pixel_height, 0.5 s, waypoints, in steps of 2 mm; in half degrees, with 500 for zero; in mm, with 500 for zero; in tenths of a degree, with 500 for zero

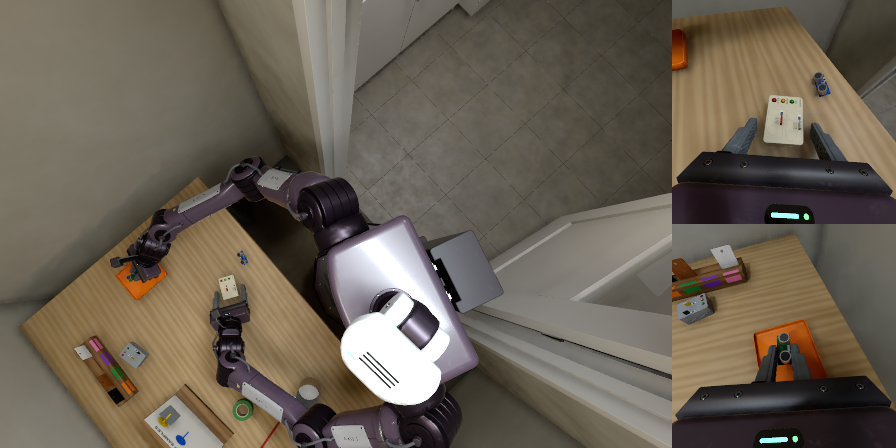R -626 1229 -29, -59 71 -39, -51 5 86, 19. L -342 1273 -88, -20 68 71, 96 0 28, 76. Base. Camera 2091, 0 99 10, 100 0 0

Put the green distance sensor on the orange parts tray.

R136273428500501500481 L229294417500500500500 B500500500
